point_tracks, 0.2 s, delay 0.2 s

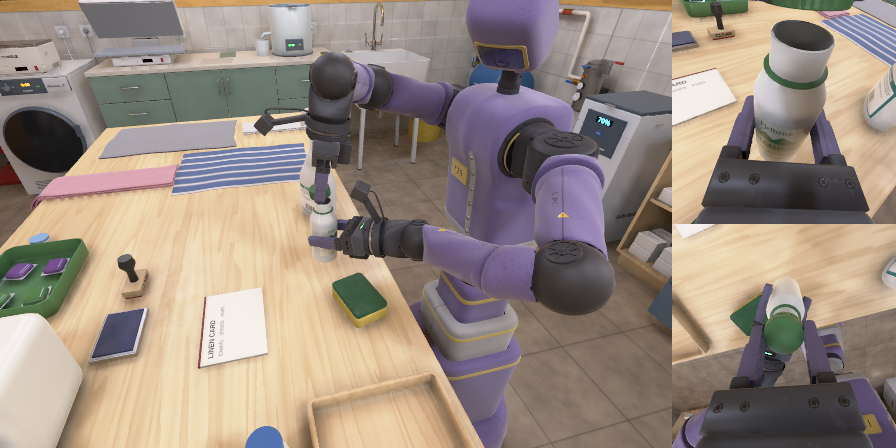R -27 -61 597, -13 82 56, -5 -57 82, 34. L -26 16 652, -90 -6 43, 39 -53 75, 46. Camera 493, -1 -82 -57
0: (327.4, 116.5, 0.530)
1: (319.2, 194.7, 0.574)
2: (318.8, 179.2, 0.619)
10: (383.5, 236.6, 0.601)
11: (328.4, 222.2, 0.677)
12: (313.3, 241.7, 0.627)

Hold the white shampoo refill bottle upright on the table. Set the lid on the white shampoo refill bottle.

0: (328.0, 122.0, 0.535)
1: (319.6, 193.8, 0.594)
2: (319.5, 188.1, 0.610)
10: (383.5, 236.6, 0.601)
11: (327.4, 223.5, 0.673)
12: (314.5, 240.1, 0.631)
